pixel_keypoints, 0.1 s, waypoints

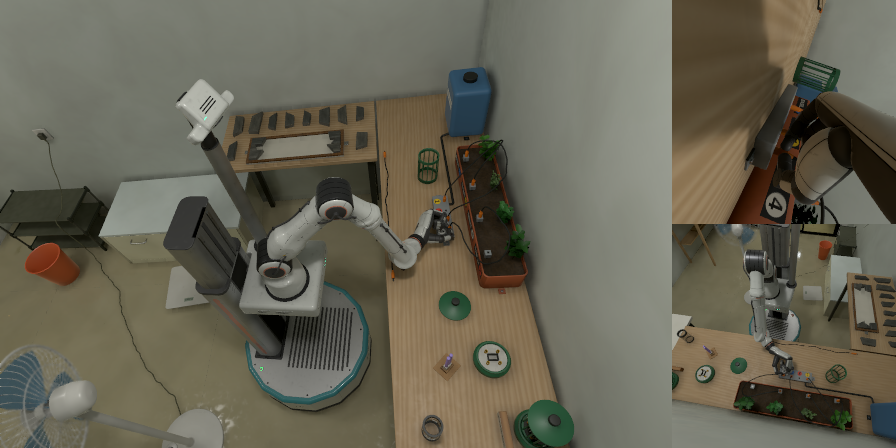R 455 15 1578, 96 0 27, -16 -80 58, 0, tips 22 54 154, 26 79 157, 9 64 89, -14 60 80, -31 59 73. Base. Camera 1402, -14 -56 -81

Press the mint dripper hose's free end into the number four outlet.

R586507505614511506612505506t506523487i505477485m500500500r500500500l501500500 B500500500
